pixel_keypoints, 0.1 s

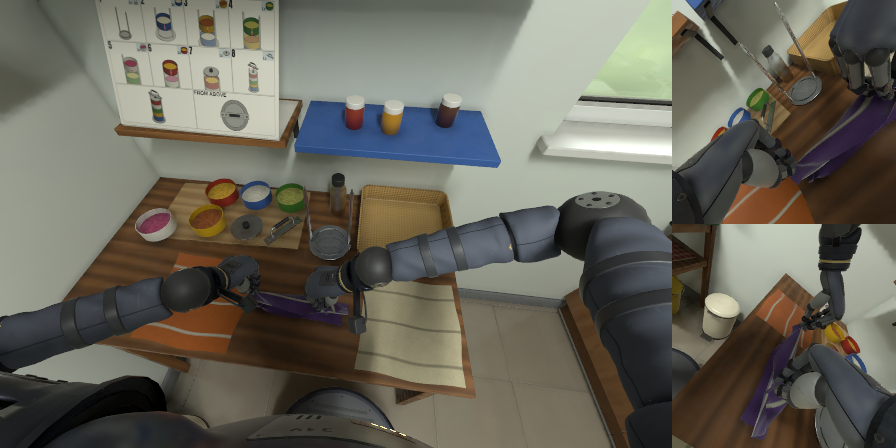R -32 195 632, 1 62 78, -98 -15 12, 0, tips 15 43 125, 21 55 127, 3 52 126, -13 47 122, -28 49 110. L -207 157 656, -1 61 79, -32 75 -58, 0, tips 15 -37 125, 22 -51 126, 4 -49 125, -12 -47 122, -27 -49 109. Base. Head 8 52. Camera 750, 0 -62 -79

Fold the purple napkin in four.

R484567489491604490483601490t501515494i499489496m501494497r500500500l500501500 L403541488415587486420573493t501481494i499510496m500504498r500500500l499499500 B500500500 E501500
